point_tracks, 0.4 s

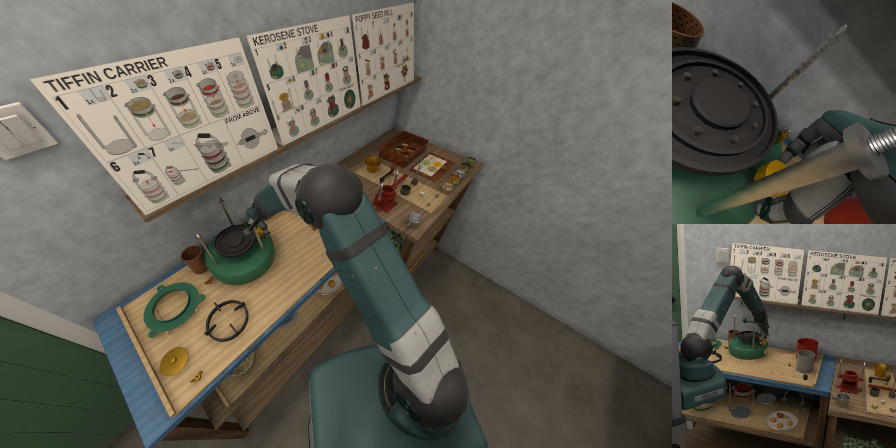R -269 18 872, 4 63 77, -69 -55 48, 29, tips 15 16 124, 15 78 125, 6 43 74. Base. Camera 773, 0 -66 -75
0: (250.6, 205.2, 0.779)
1: (264.6, 231.8, 0.860)
2: (257.2, 224.3, 0.883)
3: (0.015, 0.016, 0.124)
4: (0.015, 0.078, 0.125)
5: (0.006, 0.043, 0.074)
base: (0.000, 0.000, 0.000)

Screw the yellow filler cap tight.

0: (250.5, 205.3, 0.779)
1: (263.7, 231.2, 0.862)
2: (257.9, 225.1, 0.881)
3: (0.015, 0.023, 0.124)
4: (0.015, 0.069, 0.125)
